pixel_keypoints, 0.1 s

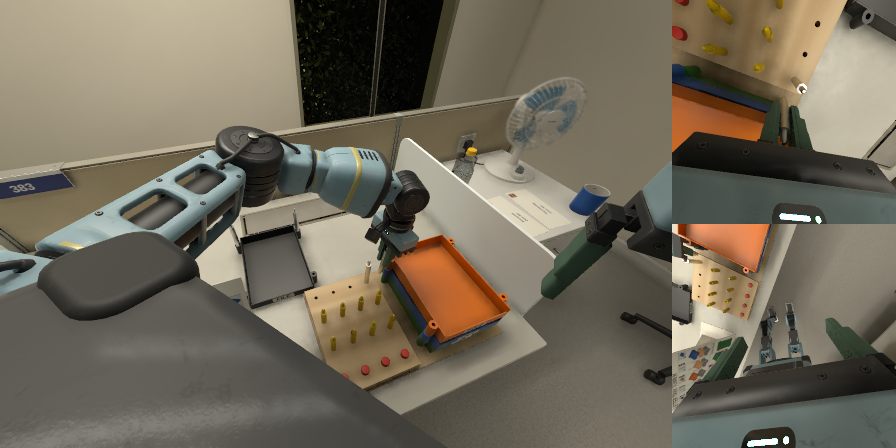R 251 77 214, 0 72 69, 84 37 -38, 110. L 124 90 666, -10 74 67, -47 -63 62, 13. Base. Head 32 44. Camera 658, 0 -72 -70

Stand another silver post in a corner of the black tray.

R915470500 L560487469545538467551546478 B500500500
